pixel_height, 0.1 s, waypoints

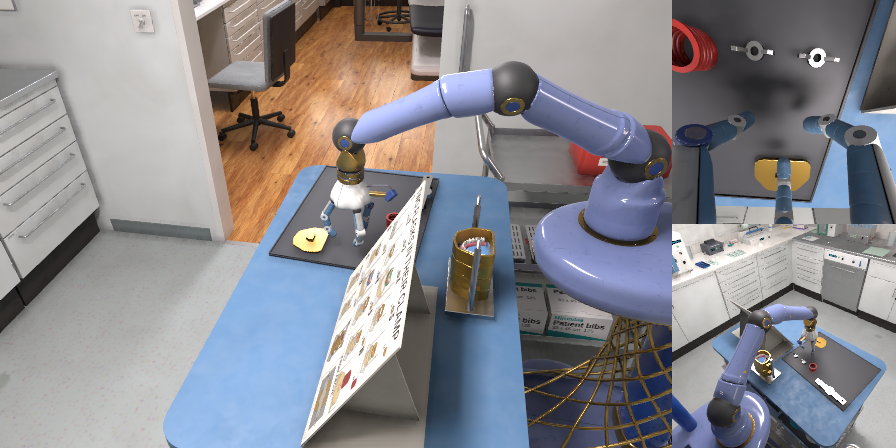R 8 733 1010, -1 100 1, -66 0 -75, 65, tips 0 -45 146, 29 16 144, -37 21 147. Base. Camera 779, -2 57 82, 100 4 0

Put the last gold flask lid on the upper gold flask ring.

R348229054500517500511t500495500i502502493m497502500 B500500500
